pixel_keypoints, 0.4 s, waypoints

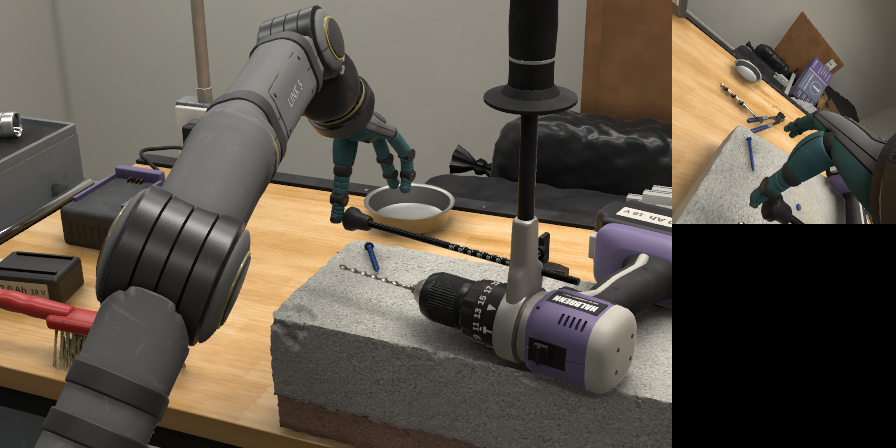R 33 -28 1143, 3 90 44, 65 -35 67, 81, tips 13 -10 103, 18 89 104, 3 90 105. Camera 664, -3 -91 -41

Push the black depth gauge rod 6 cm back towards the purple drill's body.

R561304480
